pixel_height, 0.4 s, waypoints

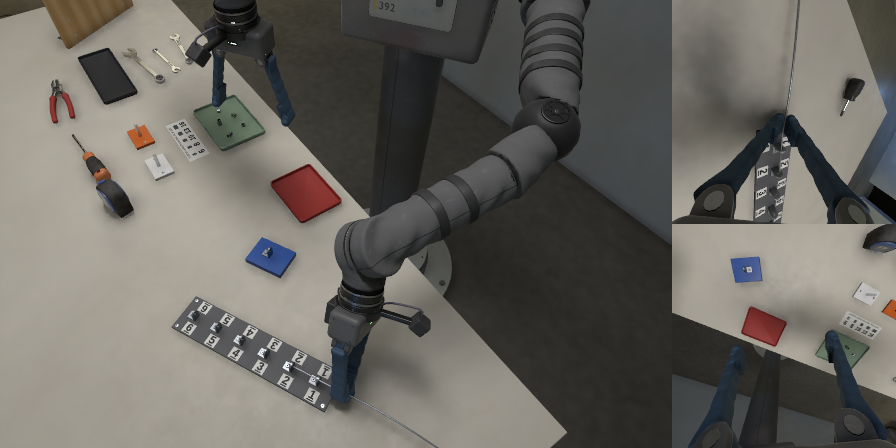R -149 541 676, 0 100 0, -93 0 38, 124. L 10 749 241, -15 85 -51, -46 -52 -72, 1. Camera 777, 0 79 61, 100 0 0

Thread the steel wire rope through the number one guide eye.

L330383028505500509499
